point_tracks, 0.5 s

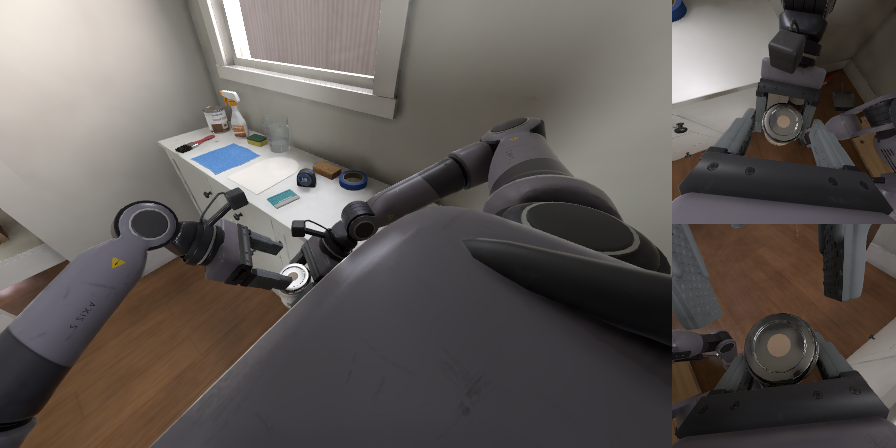R -91 138 492, -65 69 30, -36 -63 69, 75. L -110 77 430, 66 35 67, 36 63 -69, 76. Camera 1290, 0 -73 -68
0: (328.8, 249.9, 0.455)
1: (298.9, 305.0, 0.459)
2: (289.0, 269.2, 0.524)
10: (213.7, 245.6, 0.350)
11: (282.3, 283.9, 0.397)
12: (273.3, 245.8, 0.462)

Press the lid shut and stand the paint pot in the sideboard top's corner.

0: (328.8, 249.6, 0.455)
1: (298.0, 301.8, 0.463)
2: (289.5, 271.2, 0.519)
10: (223.7, 248.6, 0.359)
11: (287.0, 275.8, 0.422)
12: (281.7, 255.7, 0.457)
